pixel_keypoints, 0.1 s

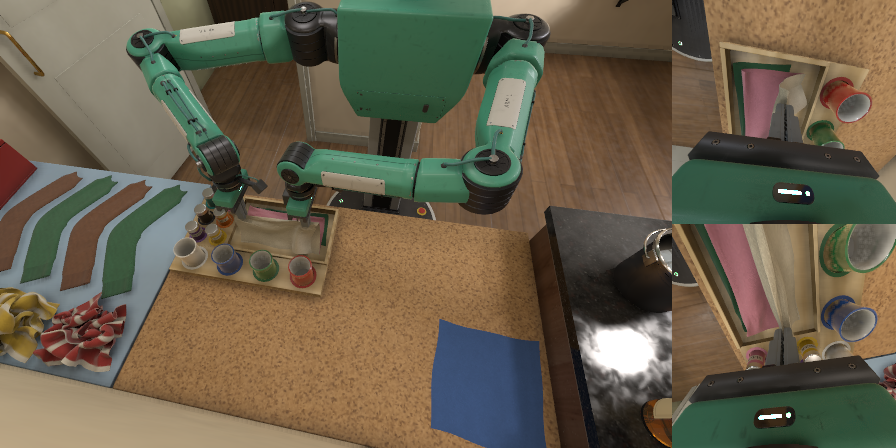R -258 -29 864, 1 59 81, -20 79 -58, 2. L -80 -7 840, 1 59 81, -19 80 -57, 2. Base. Camera 817, -3 -53 -85

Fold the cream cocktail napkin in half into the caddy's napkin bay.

R396435512408478506406484511 L466447512469497511470490506 B500500500
